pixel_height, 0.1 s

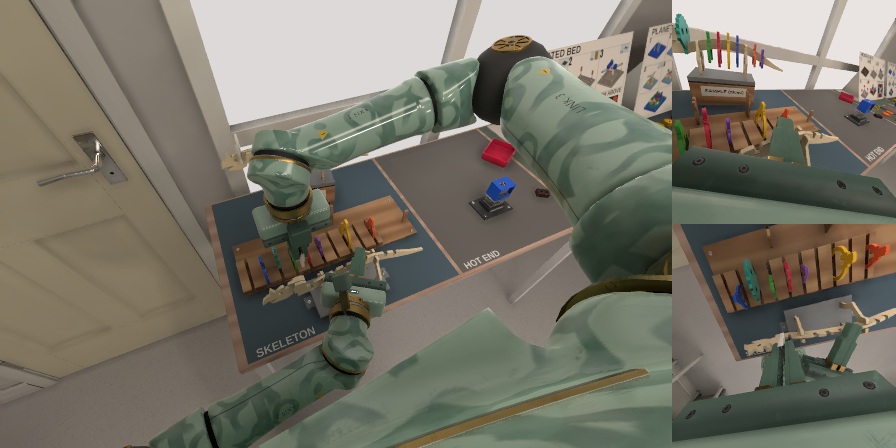R -66 463 302, 2 100 1, 92 -2 39, 5. L 48 521 330, 17 15 97, 99 0 -17, 0. Base. Head -28 52. Camera 642, 0 79 62, 100 0 0

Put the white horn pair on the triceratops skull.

R284266174500500500495 L359256114498500500500 B500500500
